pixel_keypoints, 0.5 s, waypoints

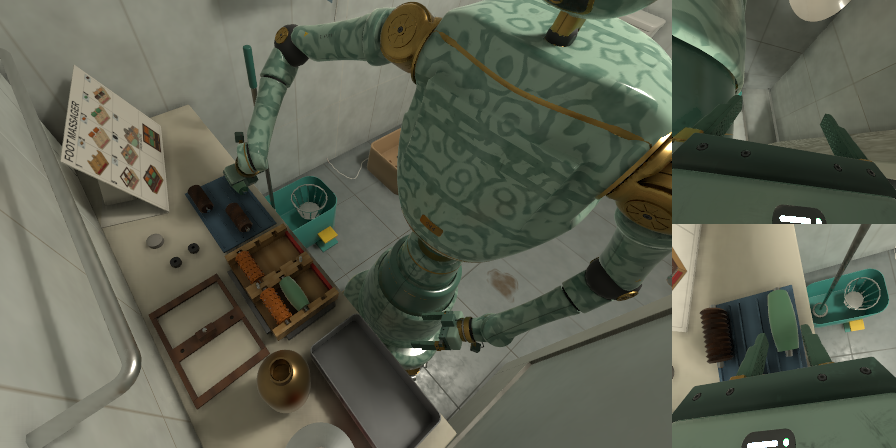R -302 -143 1017, -43 14 89, 77 -46 44, 47. L 257 320 978, -79 20 58, -46 45 -77, 110. Base. Camera 1606, 6 -56 -83

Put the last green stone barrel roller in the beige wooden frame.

R407417538391440535410429534 L623656500578680499589635500 B500500500
